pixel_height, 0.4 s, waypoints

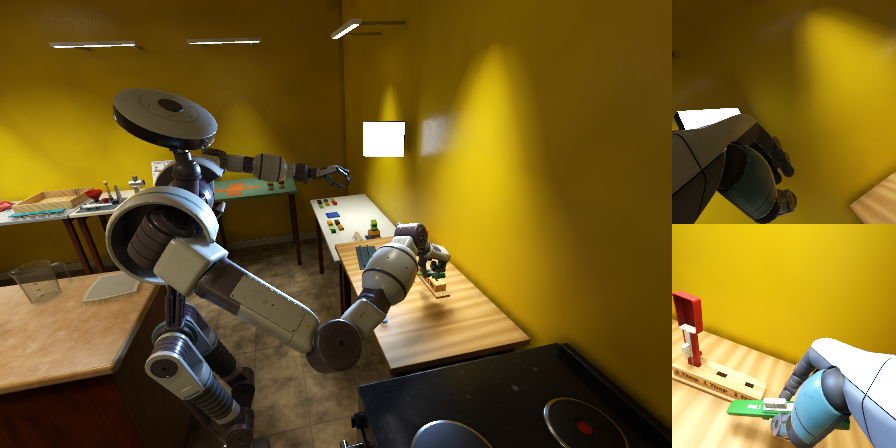R 328 675 1015, -2 97 25, 99 -2 16, 7, tips 22 39 153, 24 78 155, 9 55 81. L 27 514 1672, 71 70 3, -70 71 -3, 18, tips 21 -39 154, 33 -77 155, 9 -77 154. Base. Camera 818, -2 41 91, 100 5 0

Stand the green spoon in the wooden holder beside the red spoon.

R431265152487466495493t501510498i502490498m500500501 L344183304500501500501i500500500m500500500 B500500500
